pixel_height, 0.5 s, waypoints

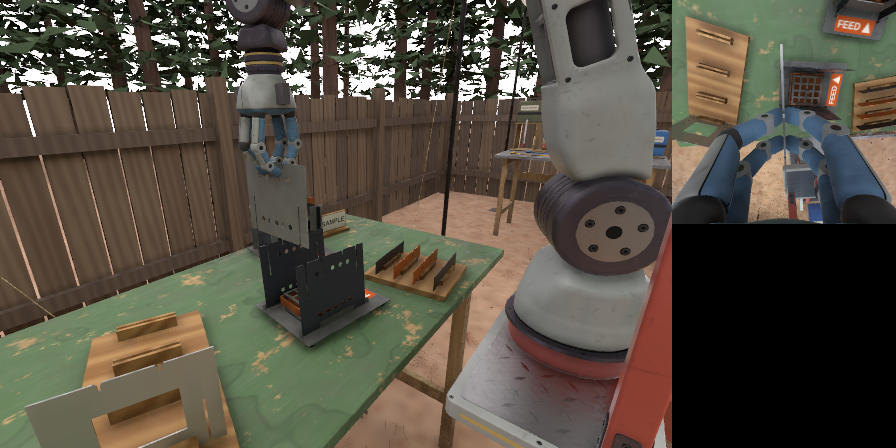R -113 93 587, 0 100 0, 69 -1 72, 0, tips 18 -5 145, 18 6 146, -18 6 145, -18 -5 145. Camera 414, -1 32 95, 100 2 0

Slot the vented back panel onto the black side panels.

R281180296500509500500t500524484i500464474m500466476r500535475
